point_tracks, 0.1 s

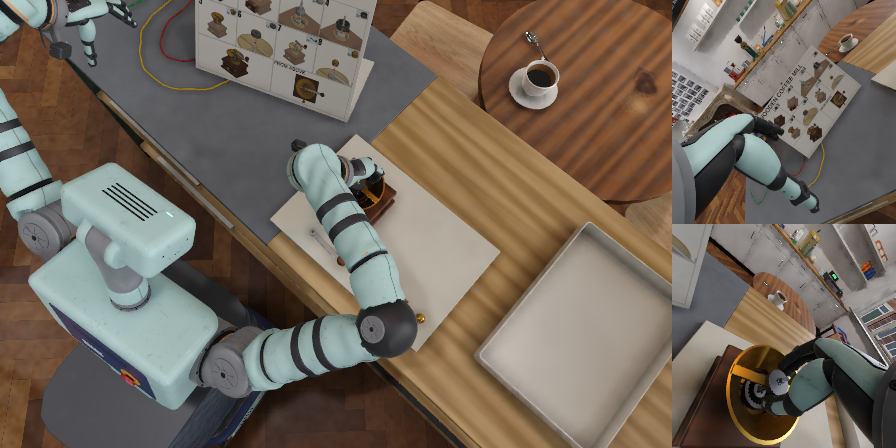R 45 -87 1001, 0 31 95, 91 -39 12, 40, tips 12 13 104, 18 66 106, 3 66 105. L -388 -316 837, 0 31 95, -56 79 -26, 81, tips 13 10 103, 18 -89 104, 3 -90 105. Base. Camera 1073, 0 -30 -95
0: (359.6, 155.4, 0.887)
1: (343.7, 186.5, 0.998)
2: (370.1, 175.6, 1.005)
3: (0.012, 0.013, 0.104)
4: (0.018, 0.066, 0.106)
5: (0.003, 0.066, 0.105)
10: (75.3, -13.4, 0.722)
11: (90.7, 60.6, 0.824)
12: (130.0, 20.2, 0.850)
13: (0.013, 0.010, 0.103)
14: (0.018, -0.089, 0.104)
15: (0.003, -0.090, 0.105)
base: (0.000, 0.000, 0.000)

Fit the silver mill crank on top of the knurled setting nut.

0: (360.1, 151.7, 0.867)
1: (343.7, 183.8, 0.977)
2: (370.8, 172.9, 0.984)
3: (0.013, 0.013, 0.104)
10: (75.4, -13.3, 0.722)
11: (90.8, 60.7, 0.824)
12: (130.0, 20.2, 0.849)
